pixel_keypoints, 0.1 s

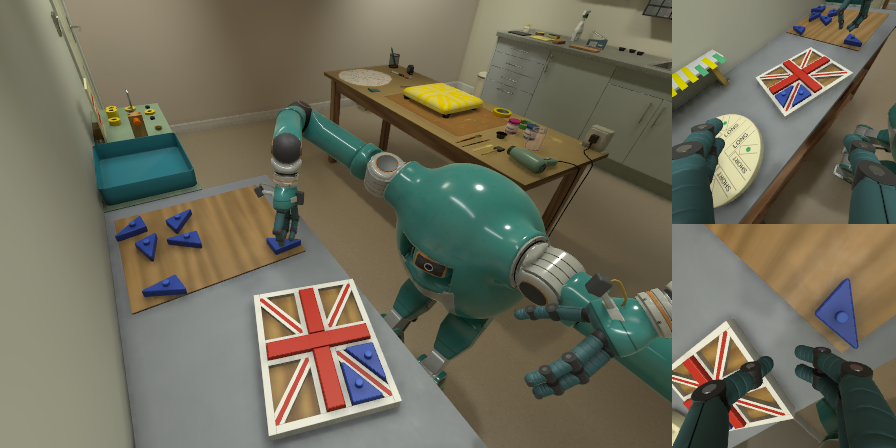R -134 37 900, -8 91 40, 23 -38 90, 23, tips 0 -20 145, 12 20 146, -12 19 146. L 298 184 526, -76 43 49, 31 -42 85, 126, tips 0 75 145, 12 -74 147, -12 -74 147. Base. Camera 709, 5 -78 -63

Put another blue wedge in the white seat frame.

R444452522442515547449502540t500500500i500500500m500501500 L784645500 B500500500
